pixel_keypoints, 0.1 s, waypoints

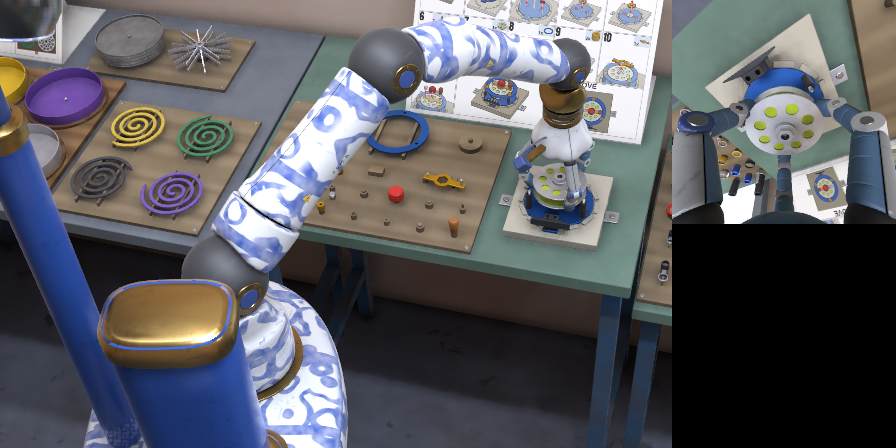R 359 -63 1789, 12 66 74, -19 -72 67, 69, tips 0 -43 146, 37 22 145, -36 21 146. Base. Camera 1317, -10 -69 -71

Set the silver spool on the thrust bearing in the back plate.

R723367504728471507713423501t500514497i482488495m517490497 B501500500
